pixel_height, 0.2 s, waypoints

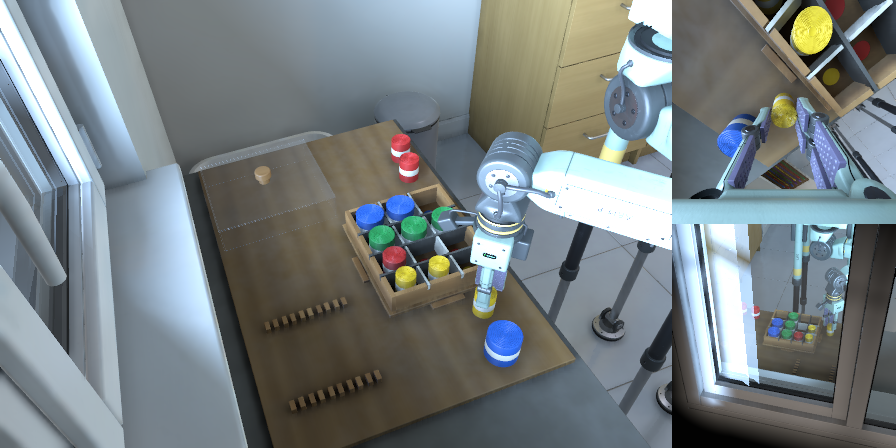R 188 710 555, 0 100 0, 43 0 90, 31. Base. Camera 781, -5 70 71, 100 7 0

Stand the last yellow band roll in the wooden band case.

R488267115500501500491 B500500500
